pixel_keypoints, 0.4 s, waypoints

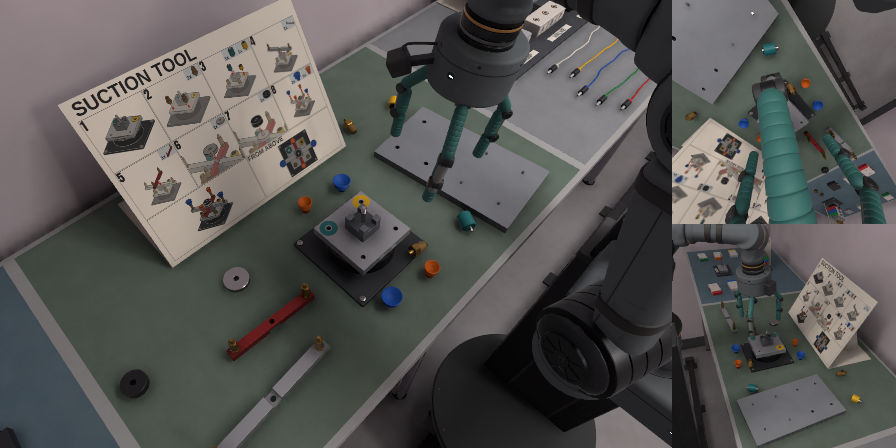R 140 -90 643, -11 58 81, 72 61 -34, 128. Camera 675, 0 -58 -82

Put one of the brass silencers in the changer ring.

R642335593578401550623470551
